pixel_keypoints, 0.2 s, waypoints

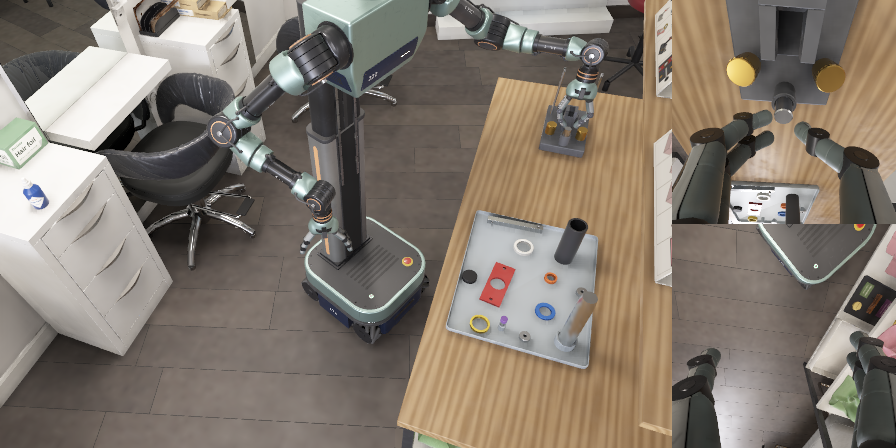R -31 73 1655, 6 64 76, 99 -12 2, 126, tips 0 -75 146, 12 74 147, -12 74 147. L 774 -334 1738, -4 79 61, 93 25 -26, 21, tips 0 19 145, 12 -20 147, -12 -17 146. Base. Camera 2129, -6 -64 -77

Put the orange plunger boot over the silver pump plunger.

R486497500t500500500i500500500m500500500 L742292496738347496720341499t500510501i500491500m500490501 B500500500
